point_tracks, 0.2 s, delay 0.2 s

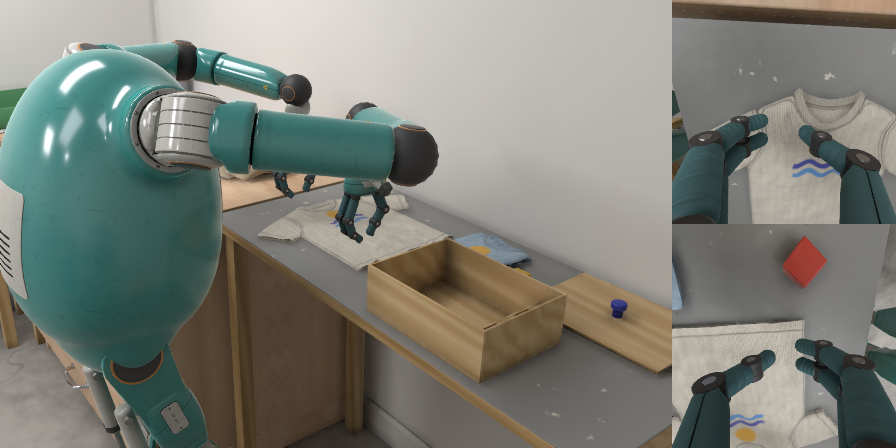R 57 17 1494, 0 92 40, -81 24 -54, 21, tips 0 -18 142, 12 20 144, -12 20 144. L -91 -85 1725, -1 92 40, 81 -23 54, 33, tips 0 25 144, 12 -25 146, -12 -25 146. Base. Camera 677, 1 -92 -40
0: (363.4, 176.0, 1.446)
1: (370.4, 228.9, 1.505)
2: (354.7, 233.7, 1.483)
3: (0.000, -0.018, 0.142)
4: (0.012, 0.020, 0.144)
5: (-0.012, 0.020, 0.144)
10: (295.7, 138.5, 1.677)
11: (305.8, 184.9, 1.740)
12: (287.0, 189.6, 1.711)
13: (0.000, 0.025, 0.144)
14: (0.012, -0.025, 0.146)
15: (-0.012, -0.025, 0.146)
base: (0.000, 0.000, 0.000)

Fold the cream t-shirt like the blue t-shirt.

0: (362.5, 189.6, 1.458)
1: (372.6, 240.5, 1.521)
2: (350.7, 247.4, 1.491)
3: (0.000, -0.028, 0.145)
4: (0.012, 0.026, 0.146)
5: (-0.012, 0.026, 0.146)
10: (296.1, 150.9, 1.686)
11: (307.4, 196.3, 1.750)
12: (286.1, 201.8, 1.718)
13: (0.000, 0.029, 0.145)
14: (0.012, -0.029, 0.147)
15: (-0.012, -0.029, 0.147)
